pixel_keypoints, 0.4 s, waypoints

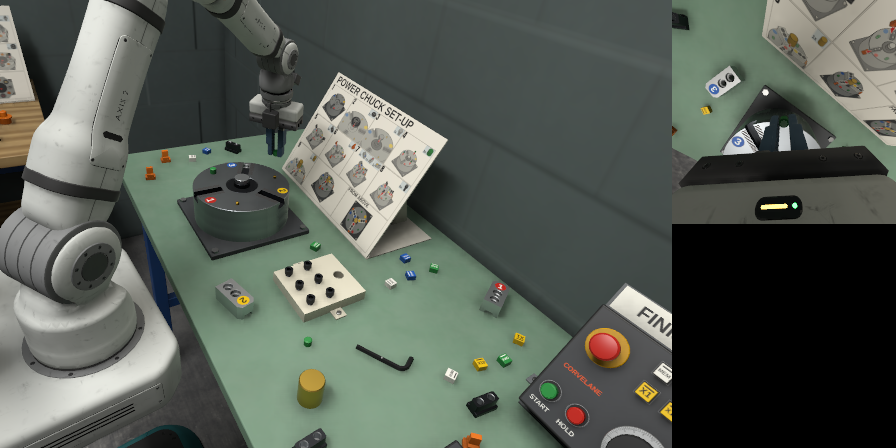R -141 -175 1051, -10 76 64, 96 25 -15, 13. Base. Camera 1474, 12 -81 -58

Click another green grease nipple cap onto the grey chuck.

R440332450435405452443408454 B500500500
